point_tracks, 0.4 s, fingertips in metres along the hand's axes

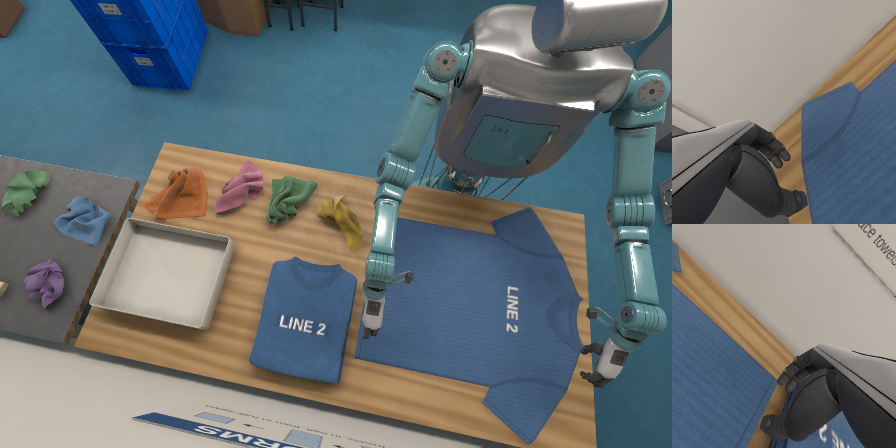R 106 280 1061, 1 37 93, -20 91 -36, 44, tips 15 17 125, 21 76 125, 4 77 125. L 699 389 1011, 1 37 93, 20 -91 36, 44, tips 15 -17 125, 21 -76 125, 4 -77 125. Base. Camera 1982, -1 -37 -93
0: (375.1, 312.6, 0.949)
1: (373.0, 307.4, 1.072)
2: (369.4, 329.5, 1.049)
3 thumb: (0.015, 0.017, 0.125)
4 index: (0.021, 0.076, 0.125)
5 middle: (0.004, 0.077, 0.125)
10: (615.4, 361.4, 0.900)
11: (584.3, 350.1, 1.023)
12: (585.5, 374.3, 0.999)
13 thumb: (0.015, -0.017, 0.125)
14 index: (0.021, -0.076, 0.125)
15 middle: (0.004, -0.077, 0.125)
base: (0.000, 0.000, 0.000)

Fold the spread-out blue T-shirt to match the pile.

0: (373.4, 315.1, 0.993)
1: (371.6, 309.6, 1.116)
2: (368.1, 331.0, 1.093)
4 index: (0.021, 0.077, 0.125)
10: (602.7, 362.0, 0.943)
11: (574.4, 350.7, 1.066)
12: (575.2, 374.0, 1.043)
13 thumb: (0.016, -0.017, 0.124)
14 index: (0.021, -0.077, 0.125)
15 middle: (0.004, -0.076, 0.125)
